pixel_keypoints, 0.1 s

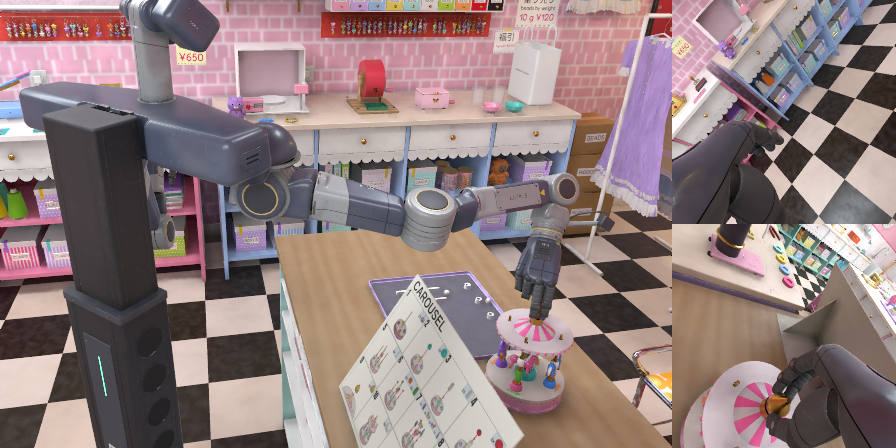R 402 167 1163, -3 90 44, -38 40 -84, 20, tips 16 28 124, 24 63 125, 6 64 125, -10 43 56, -22 41 51. L -452 -141 1700, -3 90 44, -16 43 -89, 96, tips 15 12 123, 21 -106 124, 4 -106 125, -13 -107 122, -28 -104 102. Base. Camera 858, 3 -90 -44

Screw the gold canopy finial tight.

R712545500701614502700633498t500498500i500503500m500503500r500500500l500500500 L340367500 B500500500
